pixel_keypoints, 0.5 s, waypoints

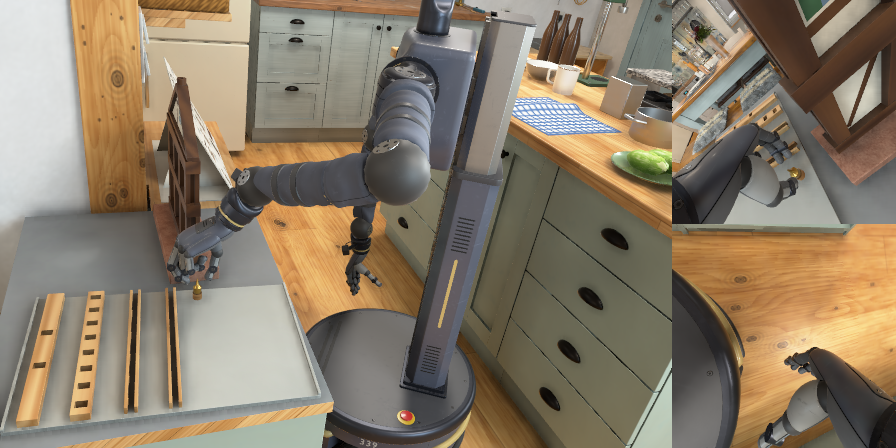R 102 217 1974, 50 85 12, -68 31 67, 96, tips 15 -12 123, 21 106 124, 4 106 125, -13 107 122, -28 104 102. L -268 98 1116, -12 87 48, 95 -4 30, 27, tips 15 -26 124, 24 -68 125, 6 -68 125, -10 -41 66, -21 -39 59. Base. Camera 1413, 12 -87 -48

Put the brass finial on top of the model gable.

R511549500 L362511511371590509353591512t500492500i500507500m500507500r500500500l500500500 B500500500
